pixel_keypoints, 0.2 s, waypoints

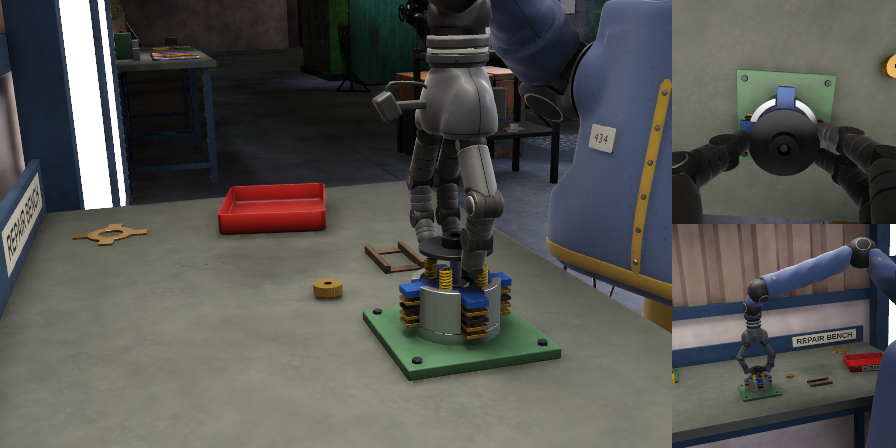R 122 16 811, 3 96 26, -24 -25 94, 67, tips 0 -46 177, 15 42 178, -15 43 178. Base. Camera 347, -4 -96 -27

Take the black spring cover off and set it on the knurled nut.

R620326495632515505605489487t500513498i500492499m500490499 B500500500
